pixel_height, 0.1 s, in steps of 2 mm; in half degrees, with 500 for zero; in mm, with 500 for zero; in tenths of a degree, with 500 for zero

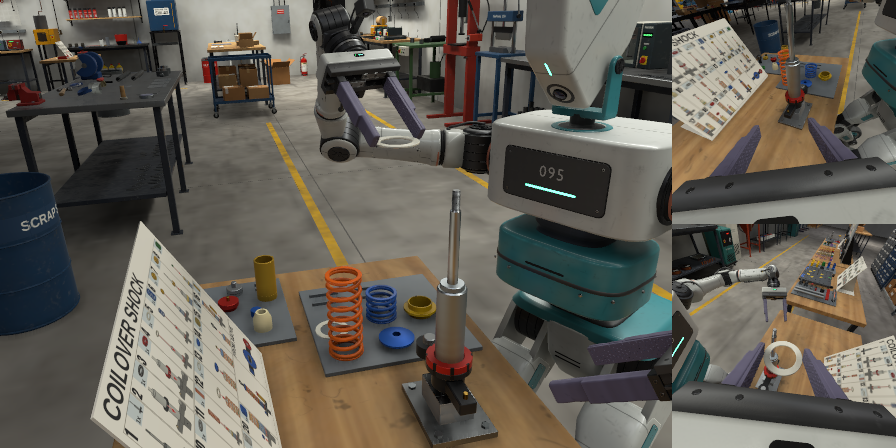R 84 175 811, 36 59 -72, -89 0 -45, 71. L 278 409 523, -55 57 61, 74 0 67, 88. Base. Camera 1357, -2 37 93, 100 4 0

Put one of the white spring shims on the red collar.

R413134590500492499491 L582371474 B500500500
